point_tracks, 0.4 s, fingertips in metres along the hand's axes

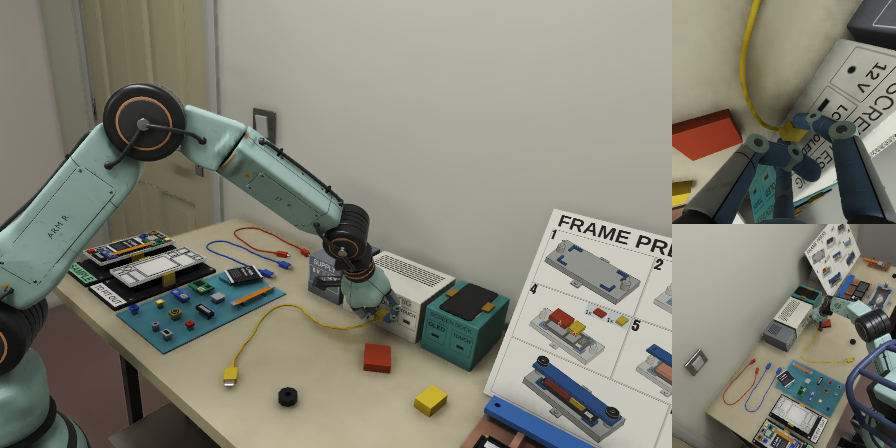R 82 191 936, 26 70 66, 61 -65 46, 32, tips 0 28 102, 18 10 146, -20 11 147. Base. Camera 565, 6 -93 -37
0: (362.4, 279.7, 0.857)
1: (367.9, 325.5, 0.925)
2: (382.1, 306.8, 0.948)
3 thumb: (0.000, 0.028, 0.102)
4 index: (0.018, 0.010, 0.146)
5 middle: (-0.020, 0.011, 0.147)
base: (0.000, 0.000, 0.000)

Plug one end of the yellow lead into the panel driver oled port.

0: (362.3, 279.7, 0.857)
1: (370.2, 322.1, 0.929)
2: (379.4, 310.0, 0.944)
4 index: (0.002, 0.002, 0.137)
5 middle: (-0.005, 0.004, 0.139)
